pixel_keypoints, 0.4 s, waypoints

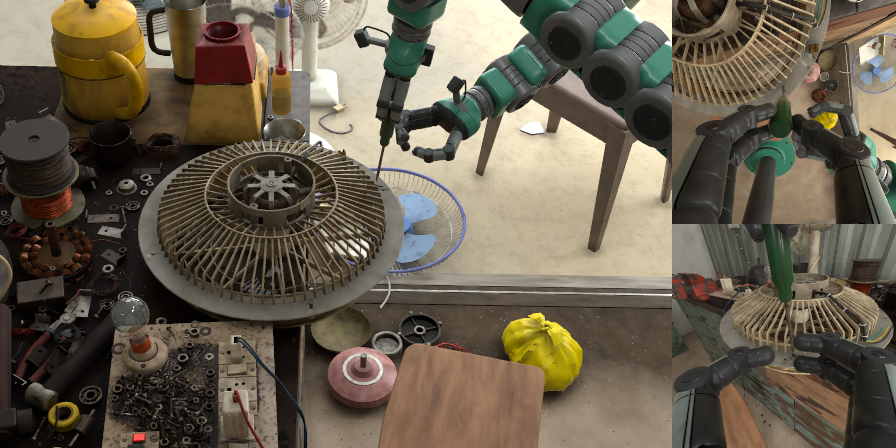R 123 -128 1680, -79 52 -33, -61 -55 58, 16, tips 0 -17 129, 12 16 130, -12 16 130. L 92 -186 1590, -15 71 69, 29 -64 72, 11, tips 0 14 145, 12 -16 146, -12 -13 146. Camera 1163, 3 -74 -67

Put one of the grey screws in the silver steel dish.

R622337500576394501564380499t500500500i500500500m500500500 L563241504550327501551338506t500474486i500523489m500519492
